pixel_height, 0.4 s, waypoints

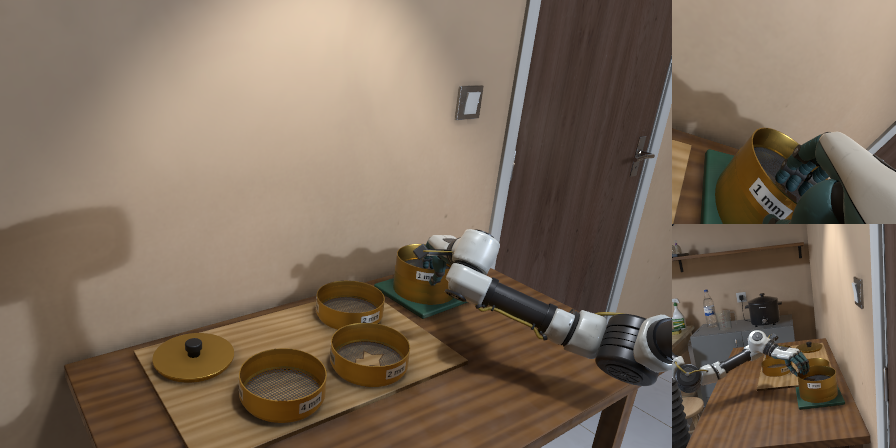R 248 553 1166, -9 90 42, -13 -43 89, 32, tips 15 23 124, 20 71 126, 4 70 125, -12 71 122, -27 73 109. Base. Camera 654, 2 36 93, 100 -6 0

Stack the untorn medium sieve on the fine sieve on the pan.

R420259141502480501501t500500500i500500500m500499499r500500500l500500500 B500500500
